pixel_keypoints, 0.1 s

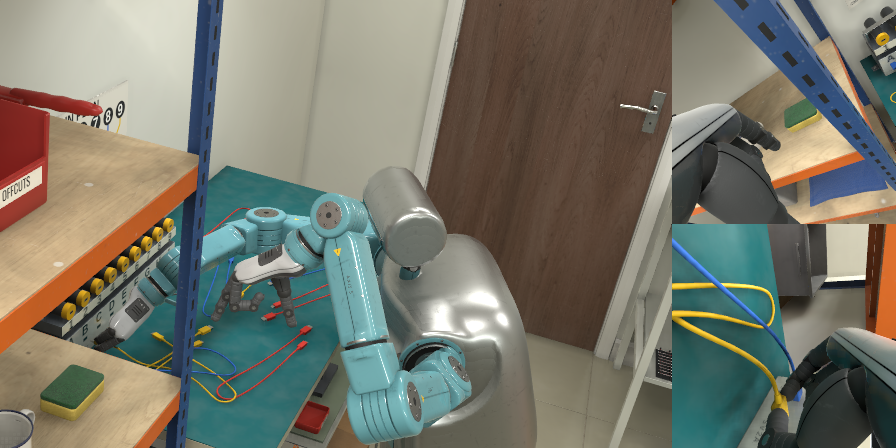R -476 242 1831, -72 50 47, -27 42 -86, 5, tips 18 33 106, 18 59 108, 6 45 63. L -128 145 1404, -14 88 46, 99 9 14, 72, tips 15 12 123, 16 -105 124, 6 -44 74. Base. Camera 1938, 14 -88 -46

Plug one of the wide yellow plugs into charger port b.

R297636502263673501259680504t500509495i502490494m500500500 L426538500449641500387634500t500500500i500500500m500500500 B500500500
